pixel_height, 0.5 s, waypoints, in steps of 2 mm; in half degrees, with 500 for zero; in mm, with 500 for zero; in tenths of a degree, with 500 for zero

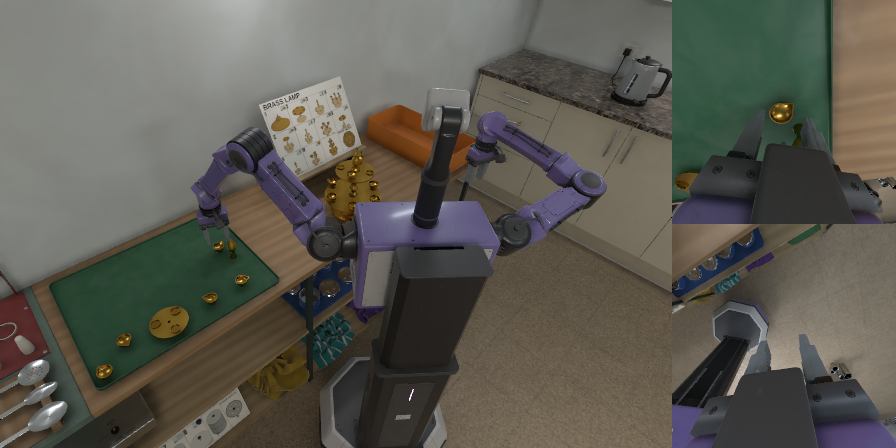R 527 803 1169, 0 100 0, 88 0 48, 42. L -371 967 988, 1 100 0, 94 -1 34, 53. Base. Camera 1832, 3 67 74, 100 -4 0

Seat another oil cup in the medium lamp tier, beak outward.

R473176515 L218245414500497501500 B500500500
